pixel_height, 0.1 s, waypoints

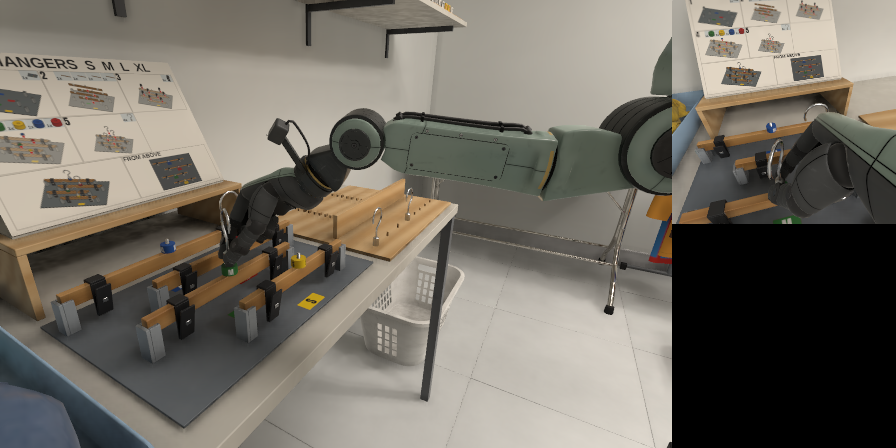R -159 244 518, -50 79 -36, -52 6 85, 2, tips 21 40 149, 22 68 150, 8 54 76, -13 52 68. Base. Camera 346, 1 36 93, 100 -2 0

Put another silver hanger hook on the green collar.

R229250102500500501498t501506498i501493498m500500500r500500500 B500500500
